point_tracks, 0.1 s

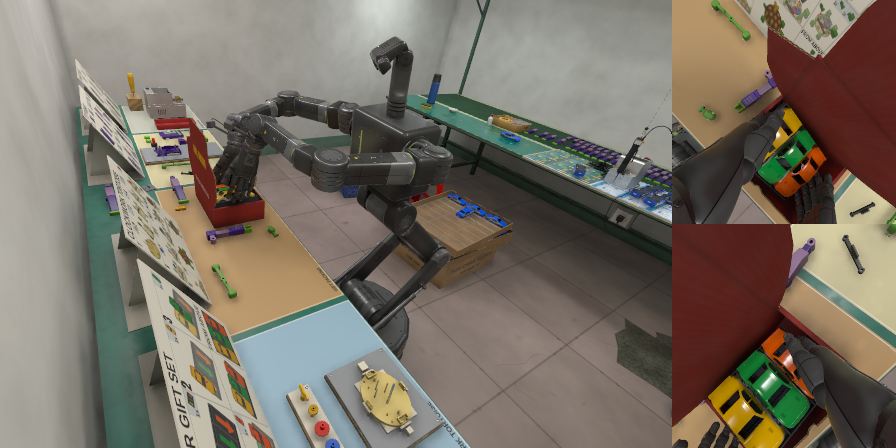R -396 -157 1299, 23 90 -38, -63 43 64, 29, tips 55 104 74, 26 144 96, 4 152 104, -18 143 99, -40 123 85. L -366 -182 1230, -64 12 76, 3 -98 18, 30, tips 55 -104 75, 27 -144 97, 4 -153 102, -18 -145 97, -40 -123 85. Base. Camera 720, 12 -83 -54
0: (223.8, 153.6, 1.344)
1: (230.4, 177.0, 1.283)
2: (224.5, 183.8, 1.315)
3: (0.055, 0.104, 0.074)
4: (0.026, 0.144, 0.096)
5: (0.004, 0.152, 0.104)
6: (-0.018, 0.143, 0.099)
7: (-0.040, 0.123, 0.085)
10: (245.2, 161.9, 1.139)
11: (230.5, 163.9, 1.235)
12: (229.4, 177.6, 1.226)
13: (0.055, -0.104, 0.075)
14: (0.027, -0.144, 0.097)
15: (0.004, -0.153, 0.102)
16: (-0.018, -0.145, 0.097)
17: (-0.040, -0.123, 0.085)
base: (0.000, 0.000, 0.000)

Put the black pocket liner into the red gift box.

0: (223.9, 154.3, 1.343)
1: (229.4, 176.7, 1.278)
2: (225.5, 182.2, 1.299)
4: (0.027, 0.142, 0.098)
5: (0.006, 0.140, 0.114)
6: (-0.015, 0.132, 0.110)
10: (245.2, 163.6, 1.148)
11: (230.5, 165.3, 1.242)
12: (229.6, 174.8, 1.238)
14: (0.027, -0.143, 0.097)
15: (0.004, -0.140, 0.114)
16: (-0.018, -0.132, 0.109)
17: (-0.039, -0.123, 0.085)
